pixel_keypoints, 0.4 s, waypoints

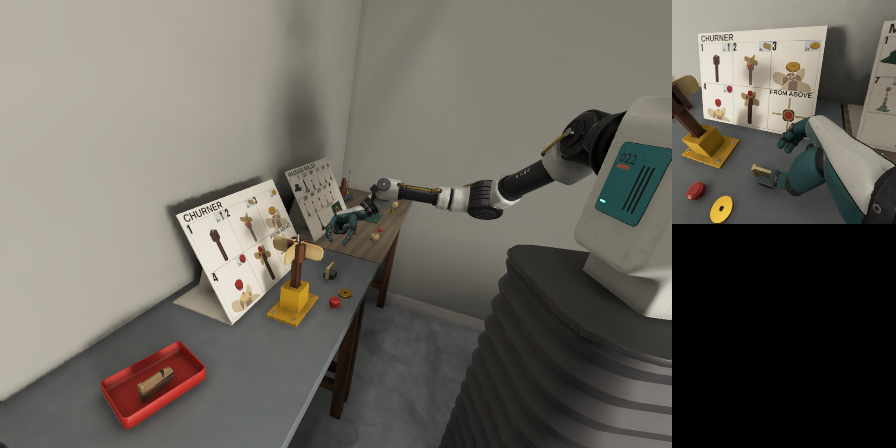R 7 52 1034, -31 91 -27, -93 -23 29, 33, tips 15 23 125, 24 71 125, 6 71 125, -10 40 66, -22 39 60. Base. Camera 563, 11 -92 -38

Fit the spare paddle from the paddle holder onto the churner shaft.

R509499508504550508491544509t500500500r500500500l500500500 B500500500
